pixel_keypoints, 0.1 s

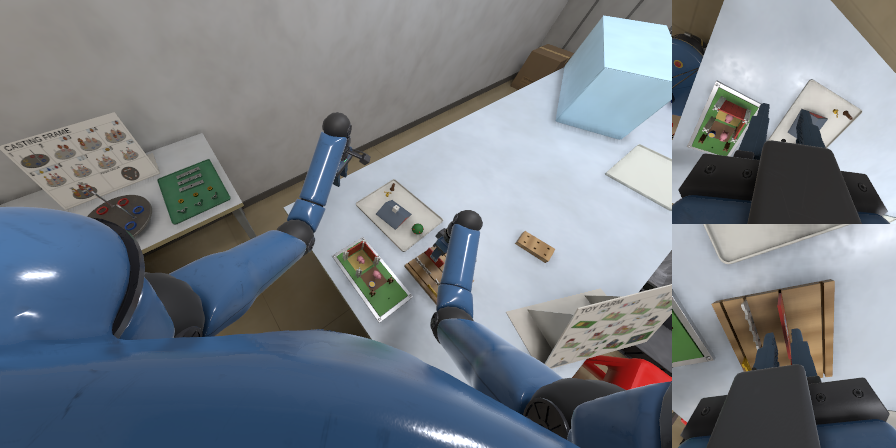R 400 112 872, 0 53 85, 84 -46 29, 20. L 13 -165 808, 5 43 90, 53 -78 34, 36. Base. Camera 893, 0 -53 -85

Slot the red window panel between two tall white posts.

R614521504597546504605539504 L501395500 B500500500
